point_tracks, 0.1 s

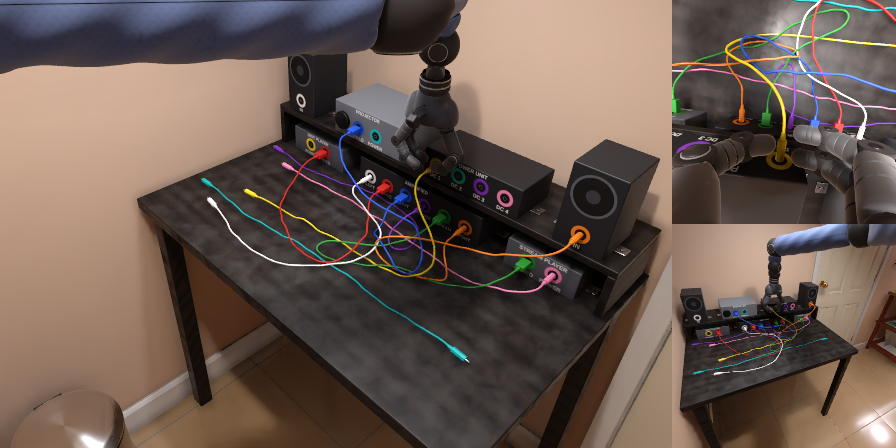R 192 -119 1194, 2 79 62, -75 -40 53, 18, tips 0 -21 159, 15 20 160, -15 20 160. Base. Camera 775, 1 -80 -60
0: (430.7, 115.4, 1.120)
1: (433.4, 169.8, 1.184)
2: (418.2, 163.5, 1.204)
3: (0.000, -0.021, 0.159)
4: (0.015, 0.020, 0.160)
5: (-0.015, 0.020, 0.160)
base: (0.000, 0.000, 0.000)

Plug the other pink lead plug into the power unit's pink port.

0: (417.8, 104.9, 1.105)
1: (421.3, 160.2, 1.171)
2: (405.6, 154.6, 1.189)
3: (0.000, -0.022, 0.159)
